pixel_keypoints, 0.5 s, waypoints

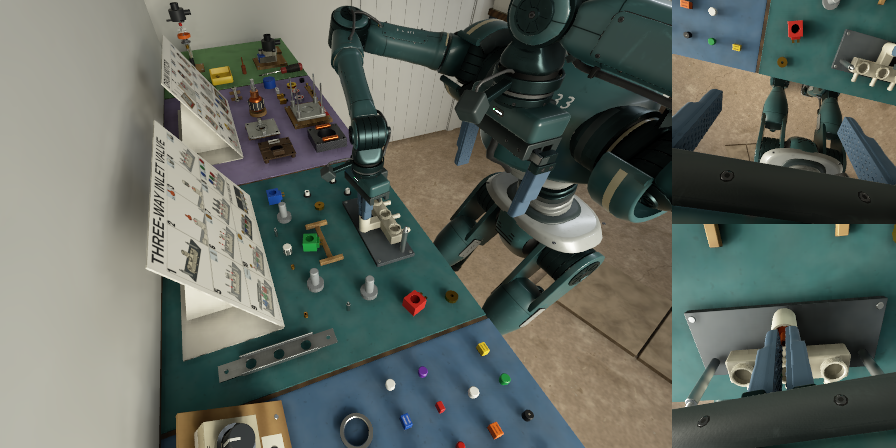R 68 -28 798, 3 70 71, -47 -62 63, 6. L 212 -62 474, 3 70 71, -34 -67 66, 110. Base. Camera 617, -3 -70 -71

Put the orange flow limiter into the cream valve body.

R529420502532489497524475506 L681309500 B500500500
